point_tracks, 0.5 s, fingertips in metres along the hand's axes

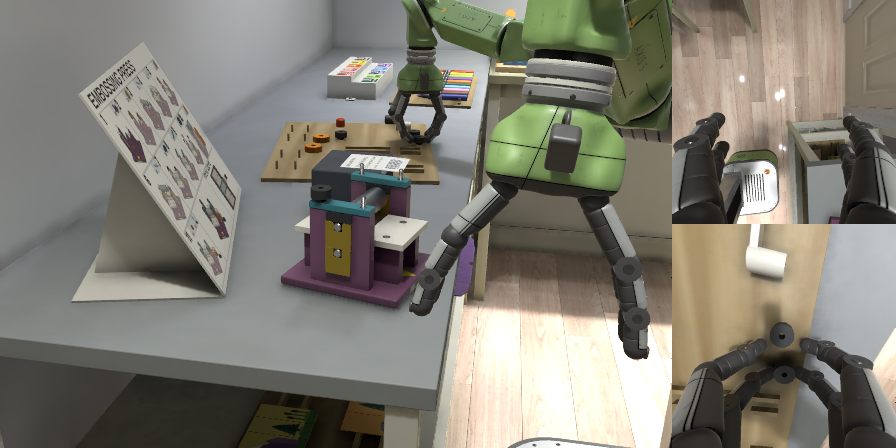R 172 -189 1594, -1 93 36, 100 -3 9, 36, tips 19 -26 146, 18 26 146, -18 19 147, -18 -19 147. L 139 64 549, -13 98 16, -96 -17 24, 126, tips 18 74 147, 18 -74 147, -18 -74 147, -18 74 147. Base. Camera 1229, 0 -93 -36
0: (419.3, 76.1, 1.550)
1: (403.6, 133.3, 1.592)
2: (429.6, 132.9, 1.596)
3 thumb: (0.019, -0.026, 0.146)
4 index: (0.018, 0.026, 0.146)
5 middle: (-0.018, 0.019, 0.147)
6 ring: (-0.018, -0.019, 0.147)
10: (555.7, 147.1, 0.530)
11: (426.8, 292.1, 0.567)
12: (631.5, 331.9, 0.532)
13 thumb: (0.018, 0.074, 0.147)
14 index: (0.018, -0.074, 0.147)
15 middle: (-0.018, -0.074, 0.147)
16 ring: (-0.018, 0.074, 0.147)
base: (0.000, 0.000, 0.000)

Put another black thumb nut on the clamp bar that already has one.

0: (417.2, 57.2, 1.529)
1: (401.6, 115.9, 1.569)
2: (427.8, 115.3, 1.576)
5 middle: (-0.018, 0.011, 0.145)
6 ring: (-0.018, -0.010, 0.144)
10: (555.7, 146.8, 0.530)
11: (426.8, 291.8, 0.567)
12: (631.4, 331.5, 0.532)
